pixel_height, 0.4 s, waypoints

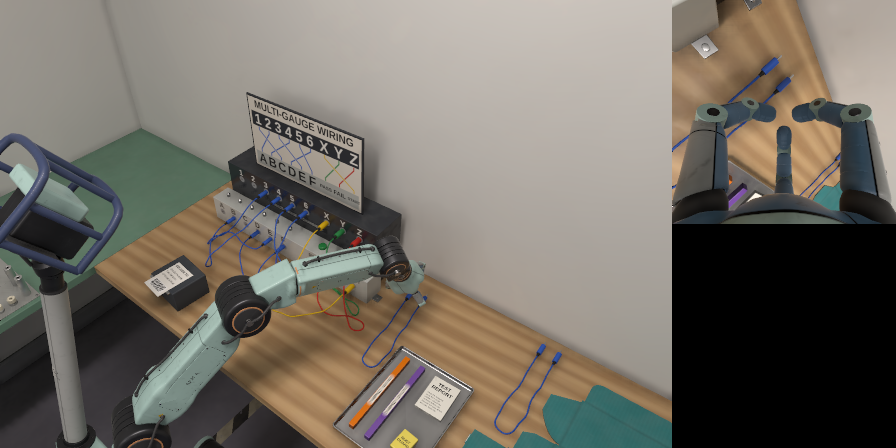R 182 1085 1002, 33 86 40, 94 -26 -21, 21, tips 0 -18 133, 16 9 133, -16 9 133. Base. Camera 1186, -2 65 76, 100 3 0

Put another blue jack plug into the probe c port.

R420294052500490501501t500500500i500499500m500500500 B500500500
